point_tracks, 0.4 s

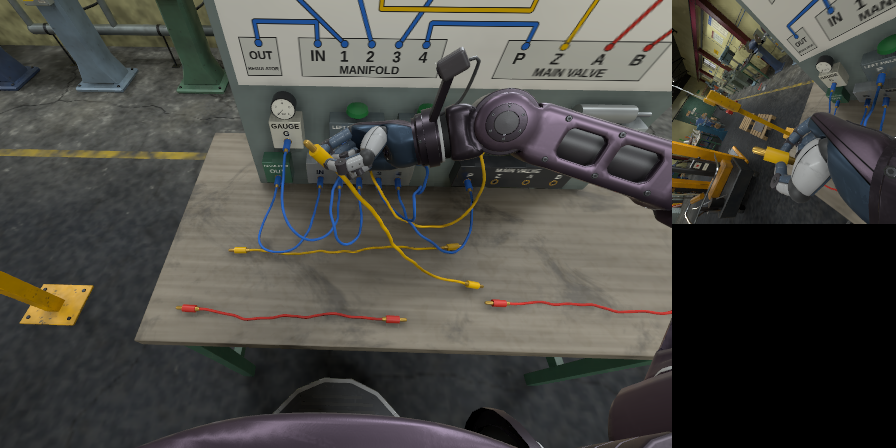R -20 -71 355, -85 50 -19, -42 -42 80, 4, tips 13 26 91, 16 47 93, 6 38 53, -9 36 47, -18 35 43. Base. Head 2 56. Camera 1445, 0 -56 -83
0: (399.2, 120.2, 0.377)
1: (322.4, 166.1, 0.345)
2: (315.0, 161.0, 0.364)
3: (0.013, 0.026, 0.091)
4: (0.016, 0.047, 0.093)
5: (0.006, 0.038, 0.053)
6: (-0.009, 0.036, 0.047)
7: (-0.018, 0.035, 0.043)
base: (0.000, 0.000, 0.000)
head: (0.027, 0.978)

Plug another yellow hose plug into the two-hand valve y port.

0: (366.6, 59.6, 0.332)
1: (277.6, 81.8, 0.270)
2: (268.2, 82.9, 0.285)
3: (0.018, 0.050, 0.074)
4: (0.022, 0.022, 0.072)
